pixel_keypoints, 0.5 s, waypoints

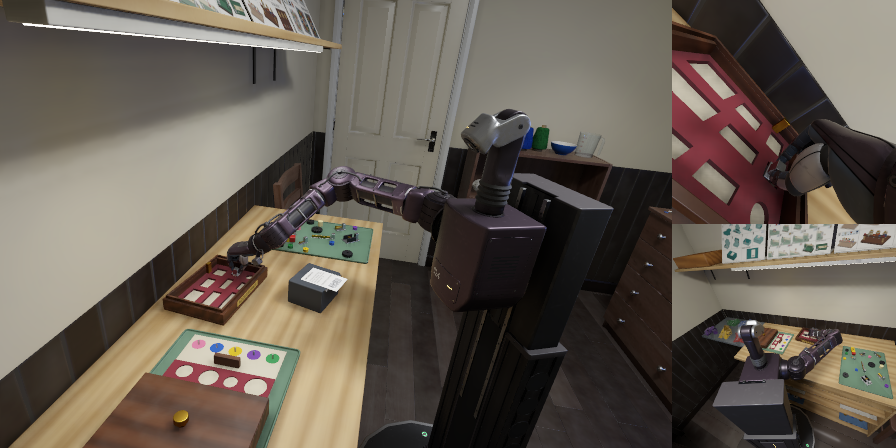R -309 139 1180, -24 79 57, -92 -38 13, 2, tips 12 29 104, 13 50 105, 5 38 53, -9 35 47, -18 35 43. Base. Camera 669, 8 -91 -41

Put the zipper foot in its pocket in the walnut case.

R403523500402569499398566498t501512496i502489496m500500500r500500500l500500500
